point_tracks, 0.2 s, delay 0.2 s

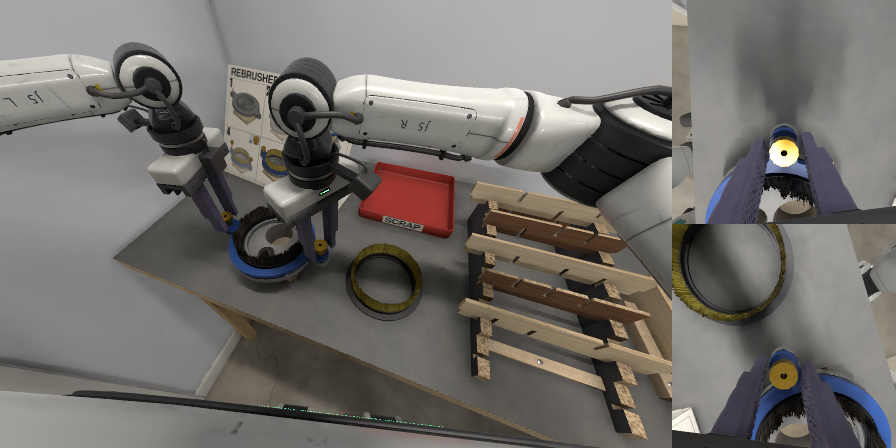R -30 42 424, 0 65 76, -76 49 -42, 36. L -233 -13 474, 0 66 75, 15 -74 65, 36. Base. Head 5 49. Camera 446, 0 -66 -76
0: (314.4, 198.6, 0.334)
1: (330.5, 237.6, 0.436)
2: (307.0, 253.4, 0.413)
10: (198.7, 169.1, 0.383)
11: (230.6, 207.5, 0.492)
12: (218.2, 226.8, 0.455)
base: (0.000, 0.000, 0.000)
head: (0.089, 0.856)

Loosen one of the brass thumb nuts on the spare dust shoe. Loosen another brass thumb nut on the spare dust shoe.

0: (314.5, 198.0, 0.333)
1: (333.7, 247.2, 0.420)
2: (304.8, 242.8, 0.427)
10: (198.8, 168.6, 0.383)
11: (238.2, 211.4, 0.483)
12: (211.0, 221.3, 0.464)
head: (0.087, 0.856)
